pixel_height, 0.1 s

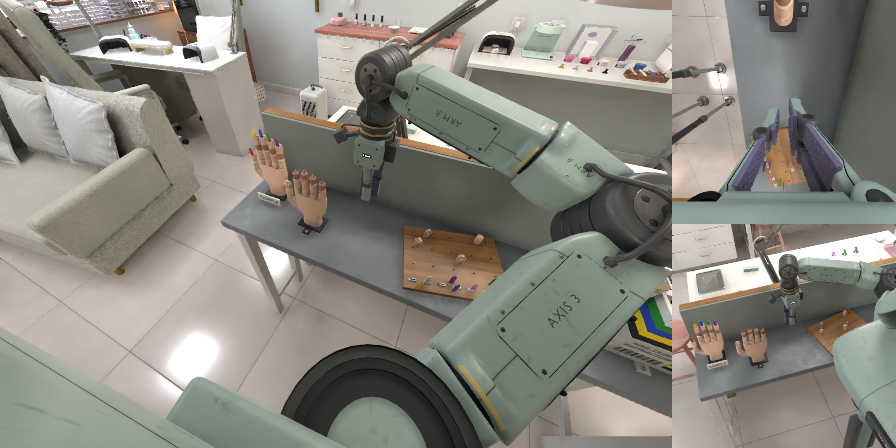R 75 377 434, 0 100 1, 42 -1 91, 12. Base. Camera 565, 0 75 66, 100 0 0

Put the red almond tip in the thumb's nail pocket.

R393204169499499500500 B500500500
